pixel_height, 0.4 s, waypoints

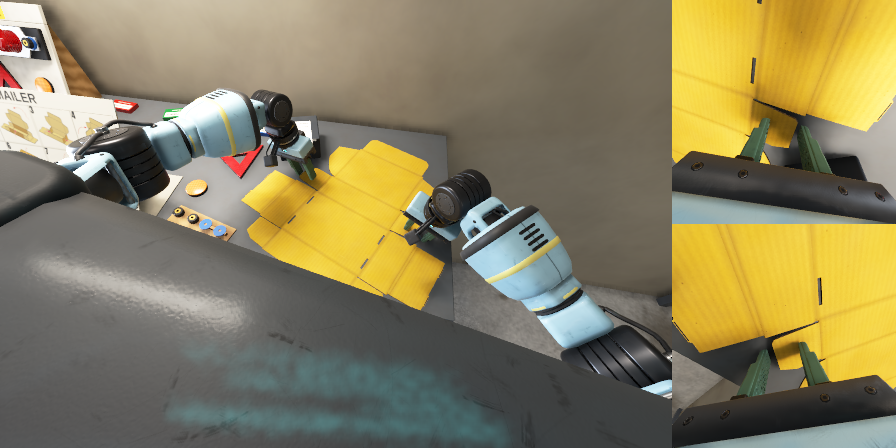R 197 566 359, -8 96 26, -81 -22 55, 40. L -86 561 551, 27 96 2, -81 21 55, 40. Base. Head 21 56. Camera 586, 0 83 56, 100 0 0

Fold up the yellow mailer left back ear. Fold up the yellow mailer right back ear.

R408221041500500501500 L311170046500500499500 B500500500
